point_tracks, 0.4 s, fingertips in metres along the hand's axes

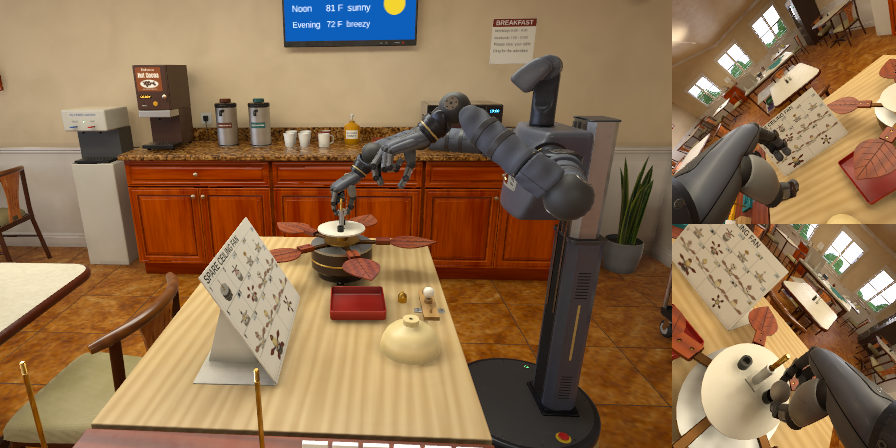R 21 -44 1592, -3 95 30, -96 6 -28, 15, tips 15 26 124, 16 67 126, 6 45 62, -10 43 56, -22 42 51. L 135 -104 1133, -17 93 32, 98 18 -2, 35, tips 14 -22 125, 24 -72 125, 6 -72 125, -10 -40 66, -21 -39 59. Base. Camera 1437, -1 -95 -32
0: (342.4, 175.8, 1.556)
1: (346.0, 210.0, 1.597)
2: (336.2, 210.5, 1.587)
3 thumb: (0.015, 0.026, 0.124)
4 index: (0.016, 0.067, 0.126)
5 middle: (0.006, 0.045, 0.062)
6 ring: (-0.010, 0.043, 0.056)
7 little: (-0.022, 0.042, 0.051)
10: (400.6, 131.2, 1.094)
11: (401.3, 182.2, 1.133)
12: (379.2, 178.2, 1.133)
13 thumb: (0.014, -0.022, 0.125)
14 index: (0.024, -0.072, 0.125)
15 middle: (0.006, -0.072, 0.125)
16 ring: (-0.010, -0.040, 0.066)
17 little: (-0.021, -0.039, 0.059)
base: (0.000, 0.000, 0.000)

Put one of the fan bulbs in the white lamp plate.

0: (342.4, 175.9, 1.556)
1: (346.9, 210.1, 1.598)
2: (335.3, 210.7, 1.586)
3 thumb: (0.007, 0.022, 0.124)
4 index: (0.023, 0.071, 0.126)
5 middle: (0.006, 0.045, 0.065)
6 ring: (-0.010, 0.042, 0.058)
7 little: (-0.022, 0.041, 0.053)
10: (400.6, 131.2, 1.094)
11: (401.3, 182.3, 1.132)
12: (379.2, 178.3, 1.133)
13 thumb: (0.015, -0.022, 0.125)
16 ring: (-0.010, -0.041, 0.066)
